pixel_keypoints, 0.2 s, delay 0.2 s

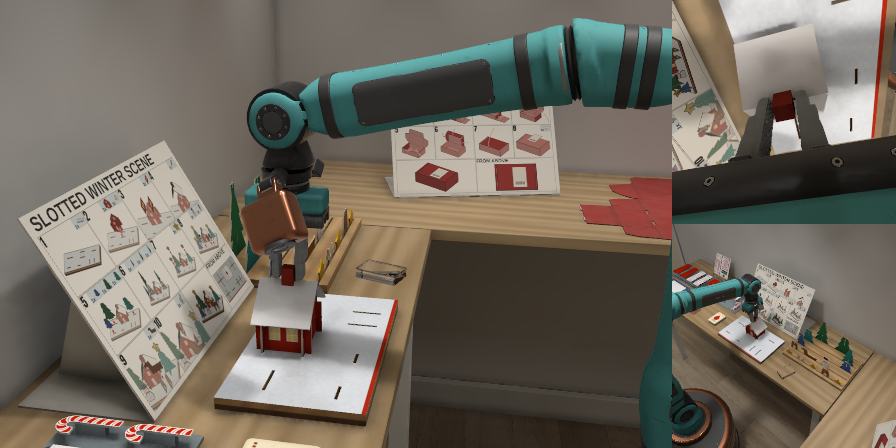R -68 65 1067, 0 94 33, 98 6 -18, 23. Base. Camera 548, 0 -94 -33

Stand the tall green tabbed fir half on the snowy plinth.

R449426500433544501470547499 B500500500
